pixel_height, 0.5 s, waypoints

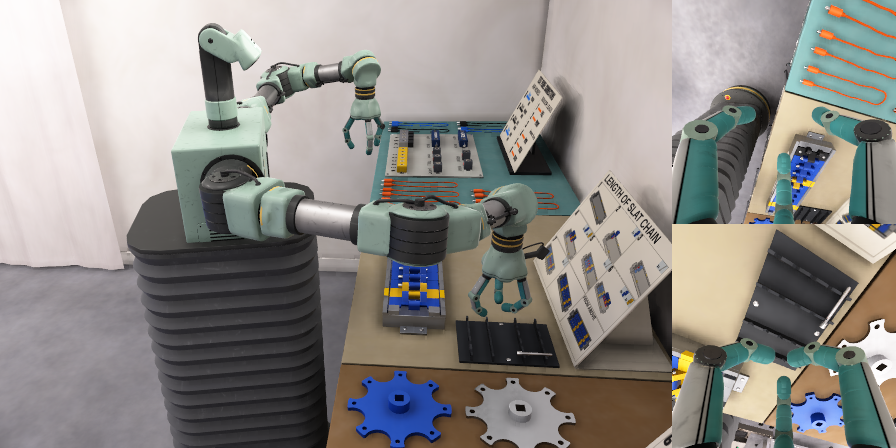R 313 719 995, -1 100 0, -18 0 -98, 30, tips 0 -20 133, 11 6 132, -32 19 141. L 68 593 1681, 0 100 0, 77 0 63, 72, tips 0 44 146, 38 -22 147, -38 -22 146. Base. Camera 807, -2 45 89, 100 4 0

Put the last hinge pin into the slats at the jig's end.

R534346035499494499484t500504500i501501500m518490492 L365145213500500500501t500500500i500500500m501500500 B500500500
